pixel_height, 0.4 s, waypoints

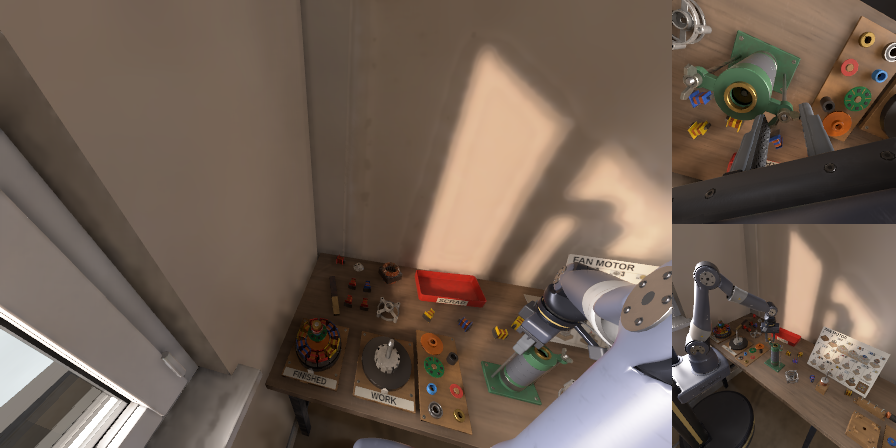R 461 558 269, 0 100 1, -89 1 -45, 33. Base. Camera 764, 0 59 81, 100 0 0

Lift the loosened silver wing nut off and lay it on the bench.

R524344206499416500467 B500500500
